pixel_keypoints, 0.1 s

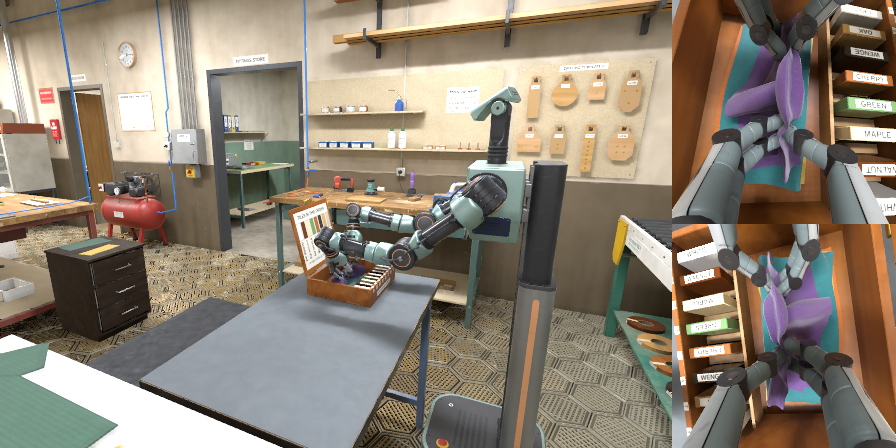R 70 174 1639, -4 99 -13, -85 3 52, 0, tips 0 -5 146, 12 8 148, -12 7 148. L 34 222 1562, 32 71 62, 90 -1 -44, 0, tips 0 5 143, 12 -7 145, -12 -6 145. Base. Camera 1458, 0 -97 -24

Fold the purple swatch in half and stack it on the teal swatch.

R516516500517556500513556500t500516492i500487494m500487494 L497544500508574498504574498t500493497i500507497m500507497 B500500500
